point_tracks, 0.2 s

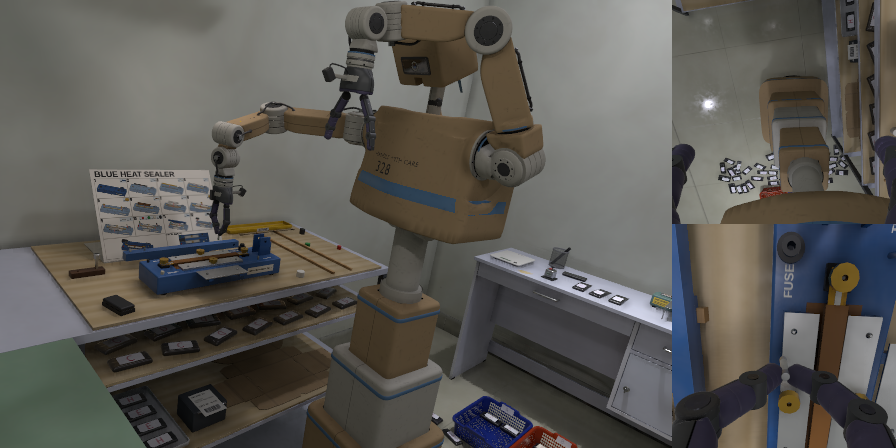R -375 21 1491, -15 96 25, 69 28 -66, 1, tips 0 -8 146, 0 9 147. L 28 -188 1020, -15 96 25, -60 -29 74, 126, tips 0 75 146, 0 -74 147. Base. Camera 600, 15 -96 -25
0: (221.3, 192.9, 1.461)
1: (216.2, 228.5, 1.498)
2: (219.6, 230.4, 1.484)
3: (0.000, -0.008, 0.146)
4: (0.000, 0.009, 0.147)
10: (356.3, 80.6, 0.989)
11: (328.0, 132.5, 1.074)
12: (369.6, 142.7, 0.965)
13: (0.000, 0.075, 0.146)
14: (0.000, -0.074, 0.147)
base: (0.000, 0.000, 0.000)

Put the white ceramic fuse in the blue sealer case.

0: (221.0, 193.0, 1.461)
1: (216.0, 228.6, 1.497)
2: (219.3, 230.5, 1.484)
3: (0.000, 0.000, 0.142)
4: (0.000, -0.003, 0.141)
10: (355.8, 80.8, 0.989)
11: (327.5, 132.7, 1.074)
12: (369.2, 142.9, 0.965)
base: (-0.042, -0.001, -0.012)
